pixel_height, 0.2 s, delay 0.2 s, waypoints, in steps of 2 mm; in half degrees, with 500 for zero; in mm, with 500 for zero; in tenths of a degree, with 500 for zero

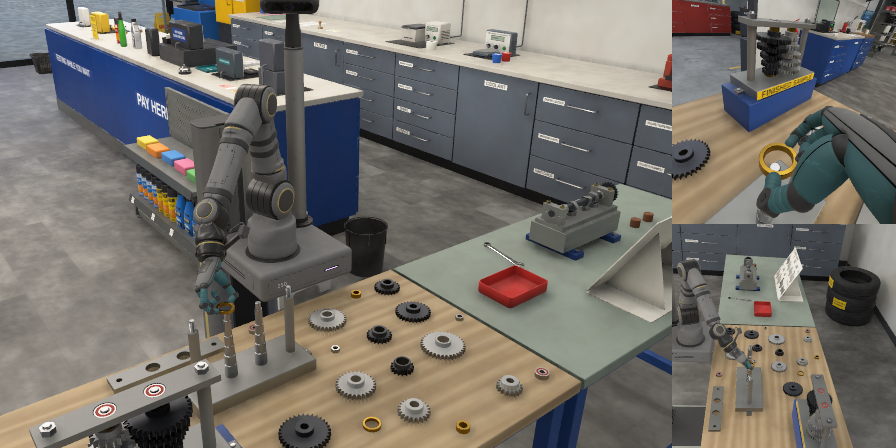R -230 719 1150, 48 82 -31, -53 0 -85, 20, tips 14 16 91, 14 61 92, 5 37 57. Base. Camera 1733, 0 41 91, 100 0 0

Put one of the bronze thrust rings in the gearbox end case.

R226329482500500500495t500501500i500497499m500500500 B500500500
